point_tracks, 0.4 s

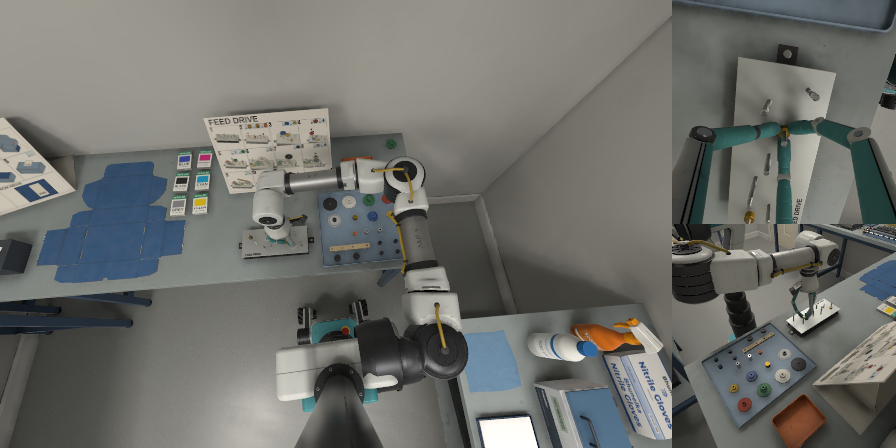R -179 62 988, 0 36 93, -28 90 -34, 10, tips 0 -11 199, 10 6 199, -9 5 199. Base. Camera 1787, 0 -36 -93
0: (279.6, 229.1, 0.876)
1: (287.3, 236.4, 0.994)
2: (284.5, 243.9, 0.983)
3: (0.000, -0.011, 0.199)
4: (0.010, 0.006, 0.199)
5: (-0.009, 0.005, 0.199)
base: (0.000, 0.000, 0.000)

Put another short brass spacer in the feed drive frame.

0: (278.7, 227.3, 0.861)
1: (286.8, 234.3, 0.979)
2: (283.4, 243.2, 0.967)
3: (0.000, -0.014, 0.199)
4: (0.013, 0.007, 0.199)
5: (-0.012, 0.007, 0.199)
